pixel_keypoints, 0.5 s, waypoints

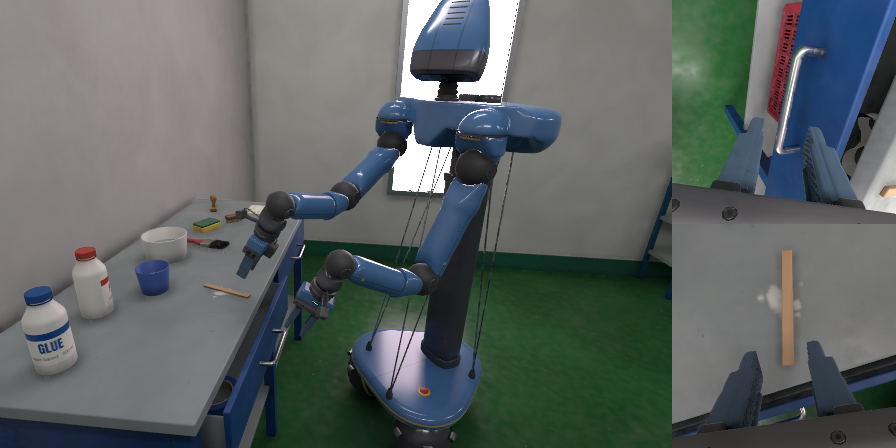R -251 126 1066, -48 78 40, 22 -34 91, 42. L -107 275 1021, -52 78 34, -85 -52 -12, 36. Camera 747, 3 -94 -35

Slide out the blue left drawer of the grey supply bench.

R428529509405584508415569507 L482614509
